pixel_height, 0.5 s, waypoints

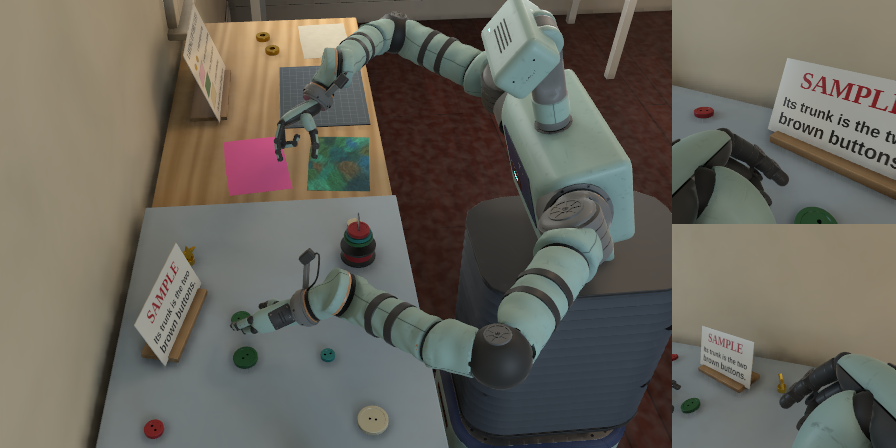R -85 815 1107, 9 67 -74, -99 0 -11, 37, tips 13 5 105, 13 73 106, 5 36 62. L -165 956 810, -53 63 57, 73 0 68, 34, tips 13 -7 105, 13 -71 105, 5 -36 63. Base. Camera 994, -1 67 74, 100 1 0

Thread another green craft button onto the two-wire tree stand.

R293151181500501500500t500500500i500500500m500500500 L247317032500497501501t500500500i501500500m500500500 B500500500
